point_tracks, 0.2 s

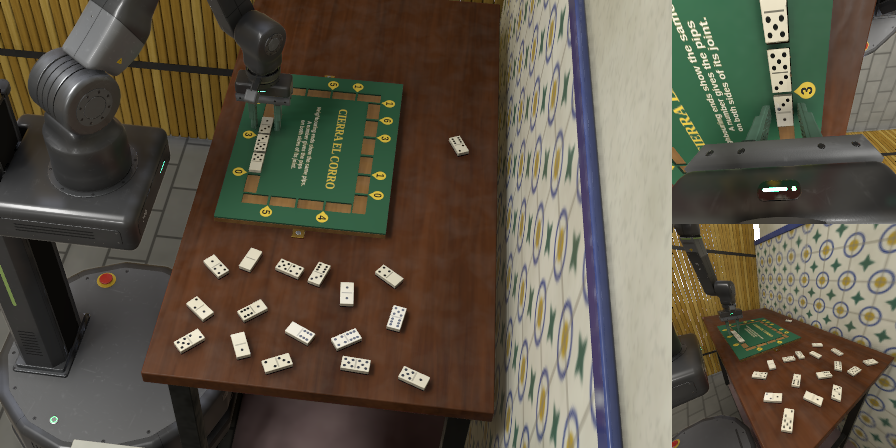R -146 -213 1974, -2 66 75, -99 -10 7, 38. Base. Camera 1373, 1 -66 -75
0: (262.8, 77.1, 1.885)
1: (278.9, 122.9, 1.972)
2: (251.5, 120.2, 1.976)
base: (0.000, 0.000, 0.000)

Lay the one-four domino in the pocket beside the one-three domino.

0: (262.1, 72.1, 1.872)
1: (278.3, 118.4, 1.960)
2: (250.8, 115.7, 1.964)
